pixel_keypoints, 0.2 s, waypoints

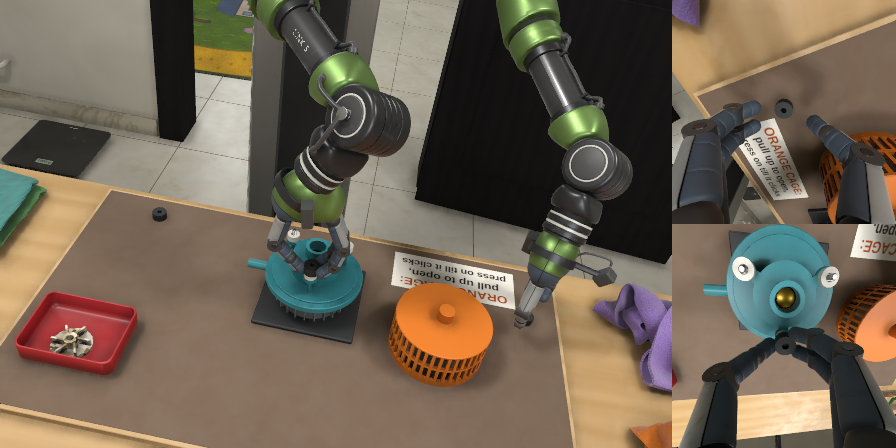R -34 54 870, 0 76 65, 100 1 -1, 13, tips 0 -16 145, 12 13 146, -12 15 146. L 294 123 971, -7 69 72, -56 57 -60, 50, tips 0 34 145, 12 -33 147, -12 -33 146. Base. Camera 740, 12 -75 -65

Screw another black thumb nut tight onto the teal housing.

R475448508469553506480561496t500510496i500494498m500493498 L716541500683639501699598499t500500500i500500500m500500500 B500500500
